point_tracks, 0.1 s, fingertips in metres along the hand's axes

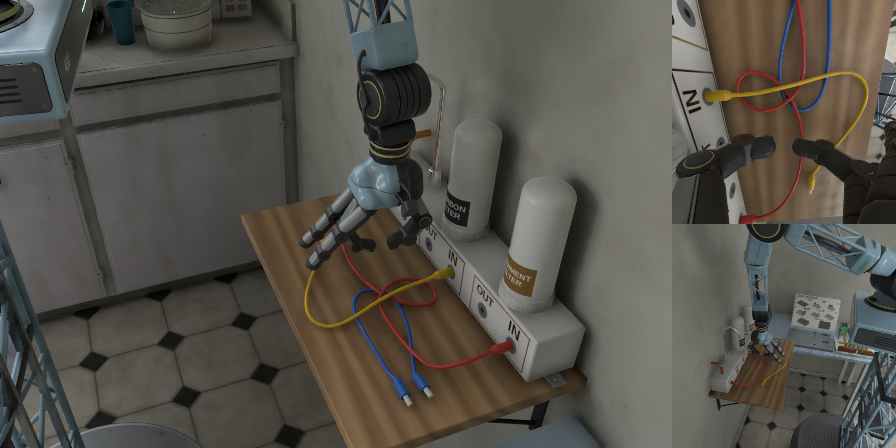R 76 39 1114, -3 81 58, -97 13 -23, 19, tips 0 -22 158, 30 124 157, 0 20 160, -30 122 159. Camera 1649, 0 -80 -60
0: (385.2, 185.4, 1.045)
1: (391.2, 244.3, 1.119)
2: (369.2, 247.5, 1.110)
3 thumb: (0.000, -0.022, 0.158)
4 index: (0.030, 0.124, 0.157)
5 middle: (0.000, 0.020, 0.160)
6 ring: (-0.030, 0.122, 0.159)

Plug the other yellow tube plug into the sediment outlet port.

0: (377.9, 182.2, 1.054)
1: (385.2, 241.2, 1.127)
2: (364.6, 246.7, 1.113)
6 ring: (-0.030, 0.125, 0.156)
